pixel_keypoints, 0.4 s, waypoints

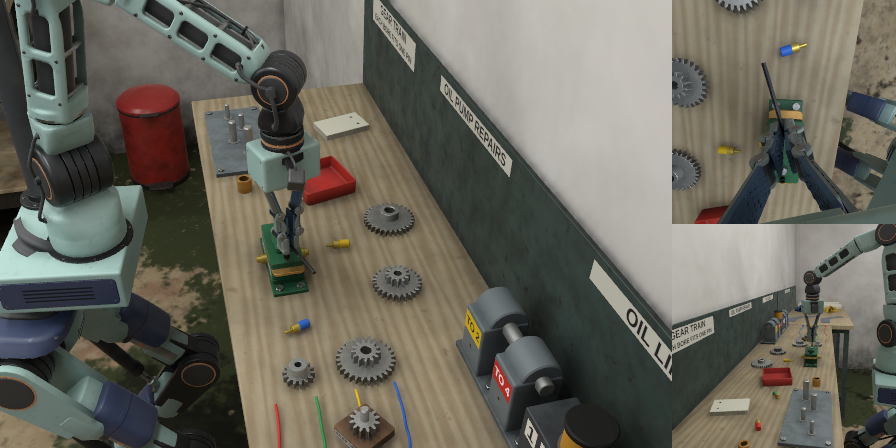R -78 26 1166, 0 80 60, -85 31 -42, 4. Base. Camera 814, 0 -80 -60

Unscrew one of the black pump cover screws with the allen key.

R451426504455514506453524502 B501501500
